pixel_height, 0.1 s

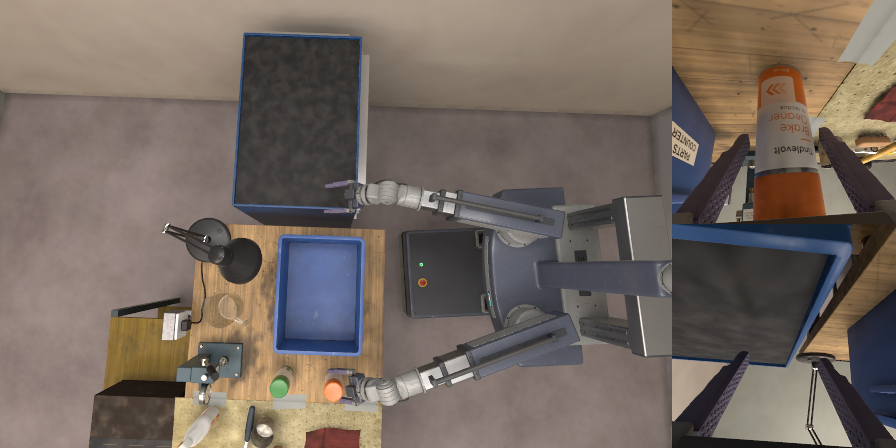R -24 1301 241, -81 59 2, -3 -1 -100, 80. L -5 1332 -399, -68 72 -13, 18 0 -98, 80. Camera 1420, 0 99 12, 100 0 0

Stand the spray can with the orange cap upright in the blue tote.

R327198119500500500500 L332383088500500500500
